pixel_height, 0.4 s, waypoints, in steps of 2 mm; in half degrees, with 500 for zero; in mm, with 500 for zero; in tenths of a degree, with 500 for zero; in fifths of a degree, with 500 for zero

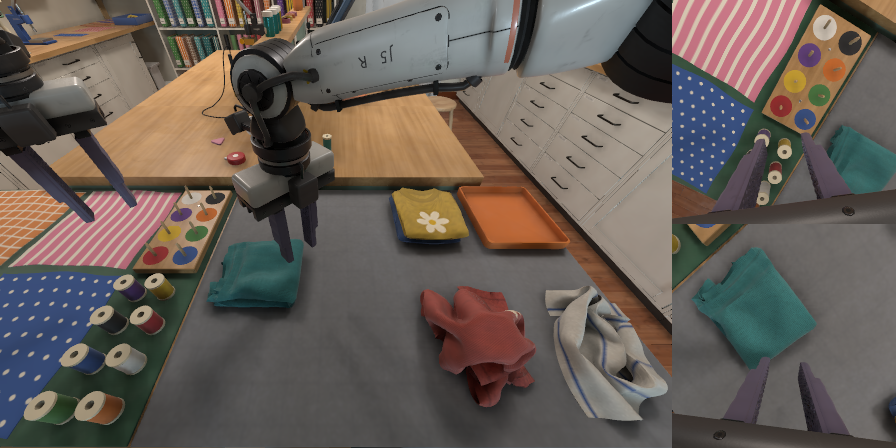R -65 337 275, 0 100 -1, 73 1 69, 38. L -359 260 295, 0 100 1, 79 0 61, 46. Base. Head 0 46. Camera 1258, 0 72 70, 100 0 0

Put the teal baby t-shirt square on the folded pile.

R299247455500551500500 L096209500499484500503 B500500500 E500501
